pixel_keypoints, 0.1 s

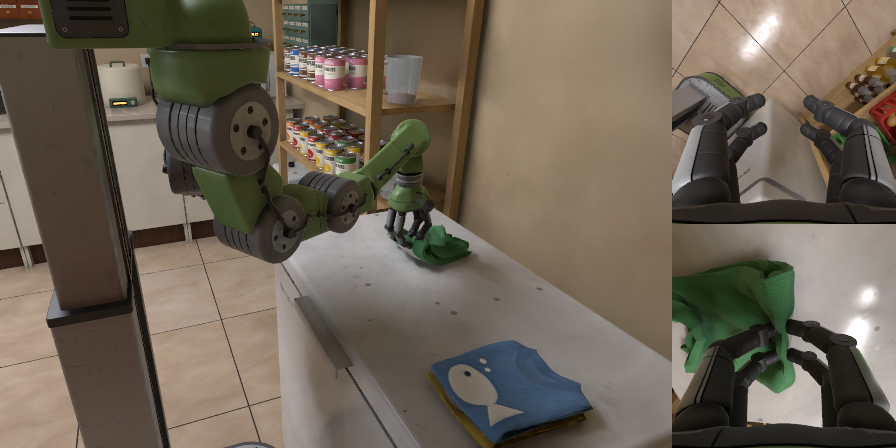R 175 42 1153, 5 90 43, -89 23 -38, 1, tips 18 -10 144, 18 7 143, -18 9 143, -18 -10 144. L -395 -101 1426, -4 87 49, 40 -44 80, 40, tips 18 28 147, 18 -28 147, -18 -28 147, -18 28 147. Base. Camera 560, 1 -91 -42

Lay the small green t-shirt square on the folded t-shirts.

R574448497575516495570518498t500521489i500472484m500471483r500530482 L364392500t500500500i500500500m500500500r500500500 B500500500
